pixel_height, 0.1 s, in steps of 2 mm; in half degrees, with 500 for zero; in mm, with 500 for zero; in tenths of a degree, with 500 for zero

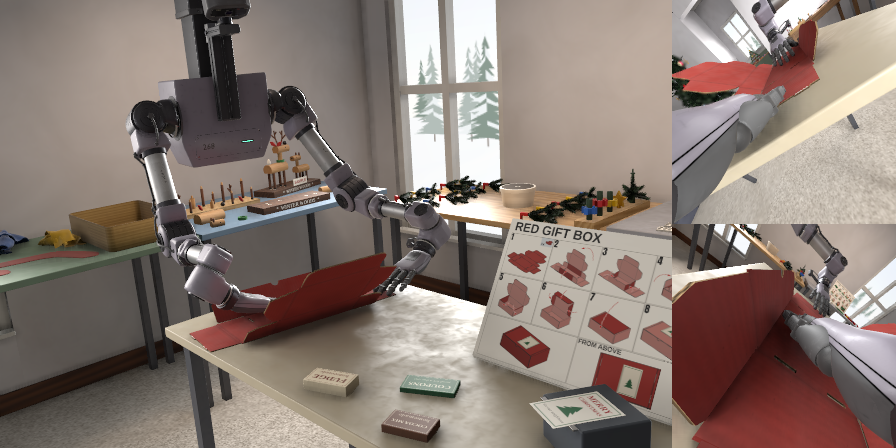R -242 636 1554, 17 98 11, 81 -21 55, 29, tips 56 104 74, 30 143 97, 5 153 102, -20 145 97, -44 123 85. L 130 641 1738, -18 97 -19, 70 26 67, 28, tips 56 -104 74, 30 -142 99, 5 -152 103, -20 -143 100, -45 -123 84. Base. Camera 1366, -2 23 97, 100 9 0

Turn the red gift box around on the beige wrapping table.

R260332364499499502497t500500500i500501500m500493507r500500500l500500500 L401299358506497496485t500500500i500500498m500512511r500503503l500500500 B500483512
